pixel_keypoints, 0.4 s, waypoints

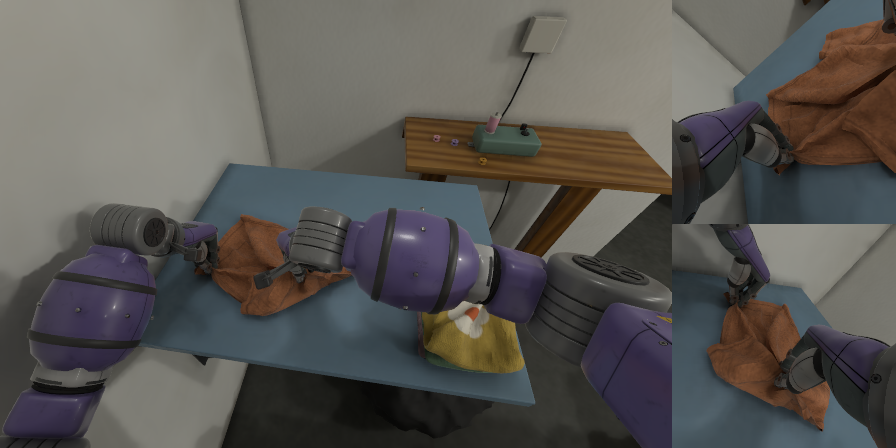R -73 95 568, 2 70 71, -43 -64 64, 0, tips 16 39 125, 22 51 126, 4 46 125, -13 47 122. L -264 87 621, -6 74 67, -17 65 -74, 0, tips 15 -39 125, 21 -52 126, 4 -49 126, -12 -47 122. Base. Head 8 48. Camera 544, 0 -67 -74

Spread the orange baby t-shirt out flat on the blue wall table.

R454509492463578494459567494t506542475i496473485m502489492r500500500 L359496497372565499376554499t506453471i497527485m501515491r500500500 B500500500
